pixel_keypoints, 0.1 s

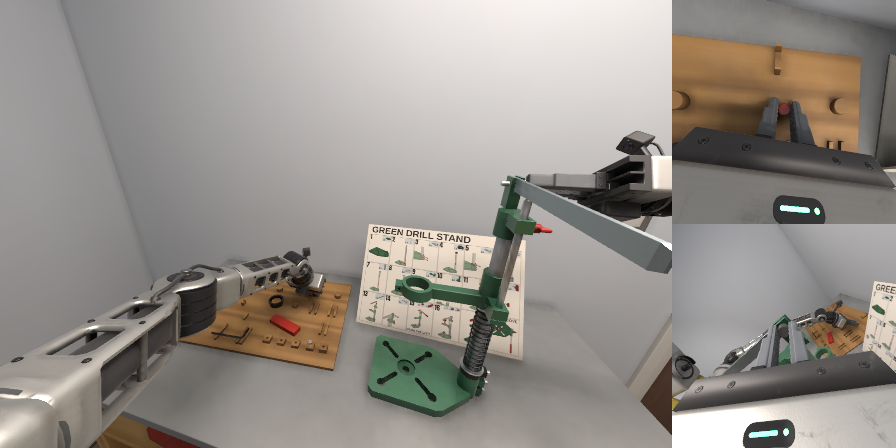R 306 -62 349, -94 -12 31, 28 18 94, 15. L -75 235 775, 18 60 78, 94 12 -31, 17. Base. Head 22 20. Camera 512, 0 -94 -34

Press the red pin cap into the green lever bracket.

R798447500698435514689444488 L467578500480600503475599497 B500500500
